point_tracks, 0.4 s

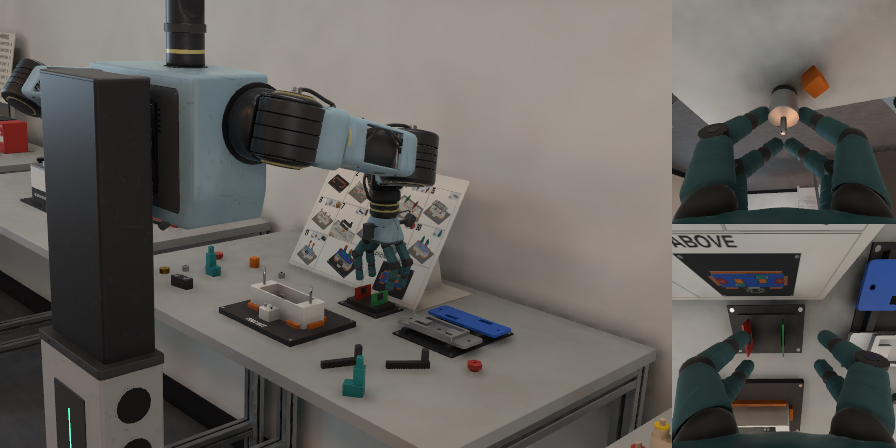R 94 112 1727, -3 97 24, 68 20 -71, 70, tips 19 -43 131, 19 43 131, -19 43 131, -19 -43 131. L -493 87 1862, -34 94 8, 46 24 -86, 26, tips 19 21 130, 19 -22 131, -19 -8 126, -19 8 126. Base. Camera 1422, 4 -97 -25
0: (382.6, 220.7, 1.698)
1: (364.8, 271.4, 1.759)
2: (395.8, 282.1, 1.695)
3: (0.019, -0.043, 0.131)
4: (0.019, 0.043, 0.131)
5: (-0.019, 0.043, 0.131)
6: (-0.019, -0.043, 0.131)
10: (132.1, 211.4, 1.853)
11: (117.5, 264.5, 1.843)
12: (112.7, 258.8, 1.882)
13: (0.019, 0.021, 0.130)
14: (0.019, -0.022, 0.131)
15: (-0.019, -0.008, 0.126)
16: (-0.019, 0.008, 0.126)
base: (0.000, 0.000, 0.000)

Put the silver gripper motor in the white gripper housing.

0: (382.7, 220.7, 1.698)
1: (364.8, 271.4, 1.759)
2: (395.8, 282.2, 1.695)
3: (0.019, -0.044, 0.131)
4: (0.019, 0.044, 0.131)
10: (138.4, 192.2, 1.826)
11: (122.9, 245.2, 1.822)
12: (119.5, 241.7, 1.848)
13: (0.019, -0.004, 0.120)
14: (0.019, 0.016, 0.111)
15: (-0.019, 0.013, 0.115)
16: (-0.019, -0.013, 0.115)
